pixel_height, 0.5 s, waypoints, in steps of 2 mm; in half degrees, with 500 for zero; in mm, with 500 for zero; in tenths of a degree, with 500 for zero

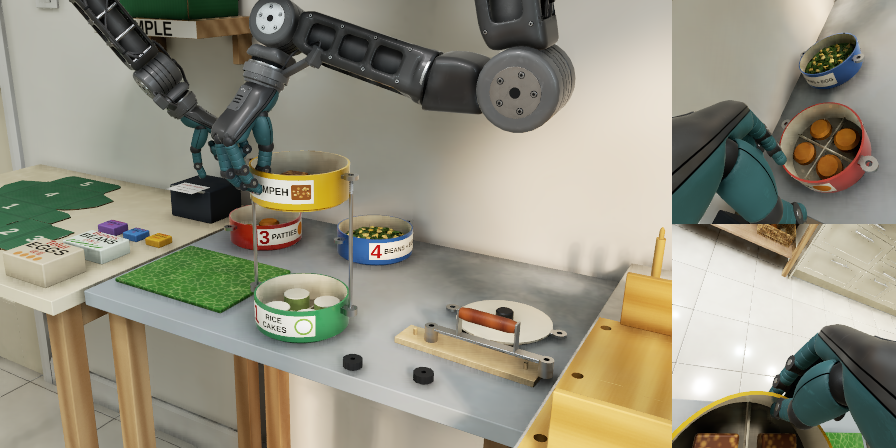R -112 287 1012, 20 97 12, -81 24 -53, 0, tips 16 42 124, 25 53 125, 7 55 125, -10 43 56. L -245 391 1465, 0 100 0, -97 0 -23, 28, tips 15 -17 124, 15 -77 126, 7 -43 74, -10 -41 66. Base. Camera 1294, 0 33 95, 100 0 0

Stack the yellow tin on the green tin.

R259250451500500500500t507537478i494481490m497482489r500500500 L216170451500500500499t500500500i500500500m500500500r500500500 B500500500
